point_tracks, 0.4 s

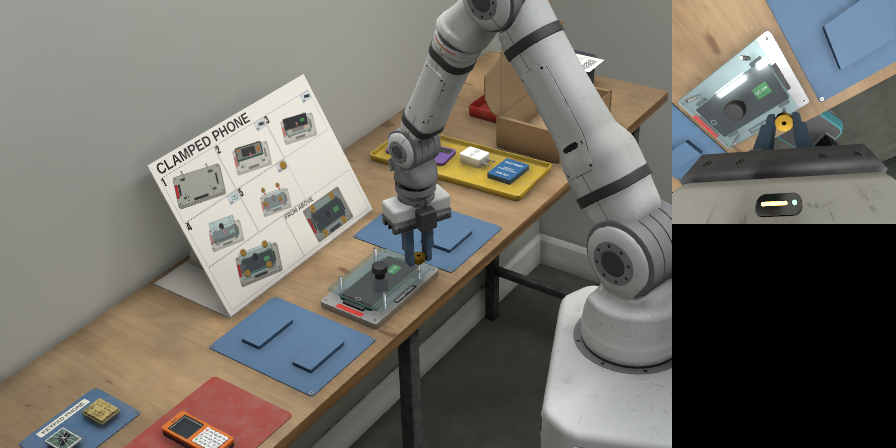R 145 56 1978, 7 84 53, 91 -28 32, 23. Base. Camera 1175, -7 -84 -53
0: (415.1, 196.4, 1.914)
1: (406.5, 258.0, 1.971)
2: (428.1, 251.0, 1.985)
base: (0.000, 0.000, 0.000)

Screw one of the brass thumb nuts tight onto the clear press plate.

0: (415.1, 200.5, 1.918)
1: (408.9, 261.1, 1.977)
2: (425.6, 255.7, 1.988)
